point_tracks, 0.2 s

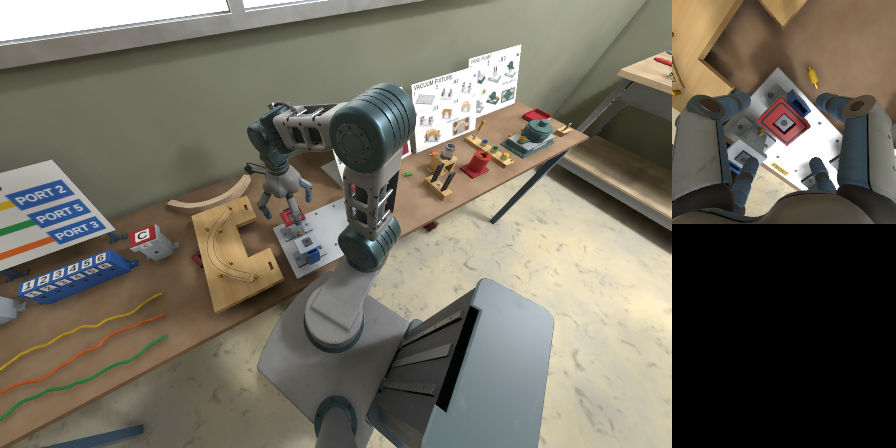R -152 -58 728, 1 56 83, 87 -41 27, 118, tips 0 -70 158, 68 0 158, 0 68 158, -67 0 158. Base. Head -55 55. Camera 1546, 0 -57 -82
0: (280.4, 178.3, 0.629)
1: (267.8, 213.7, 0.709)
2: (307.3, 197.3, 0.747)
3: (0.000, -0.070, 0.158)
4: (0.068, 0.000, 0.158)
5: (0.000, 0.068, 0.158)
6: (-0.067, 0.000, 0.158)
base: (0.000, 0.000, 0.000)
head: (-0.960, 0.963)

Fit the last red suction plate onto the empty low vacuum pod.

0: (266.1, 177.3, 0.609)
1: (254.5, 215.6, 0.689)
2: (299.3, 194.1, 0.729)
3: (0.000, -0.077, 0.157)
4: (0.077, 0.000, 0.157)
5: (0.000, 0.077, 0.158)
6: (-0.076, 0.000, 0.157)
